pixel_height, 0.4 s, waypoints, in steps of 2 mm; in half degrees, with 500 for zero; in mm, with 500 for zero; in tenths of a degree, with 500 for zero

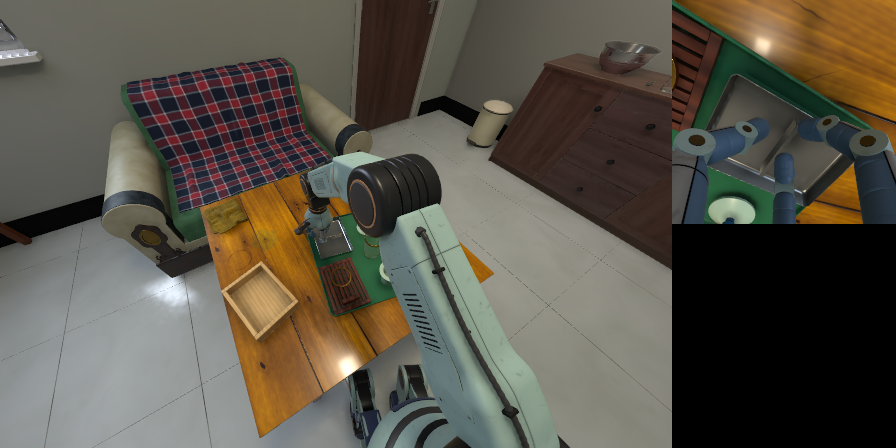R -59 671 485, -1 100 0, -34 0 94, 28, tips 0 -22 147, 19 11 146, -19 11 146. Base. Camera 1431, 0 78 63, 100 0 0

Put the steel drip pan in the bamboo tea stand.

R324230376501504499501t500500500i500500500m500500500 B500500500
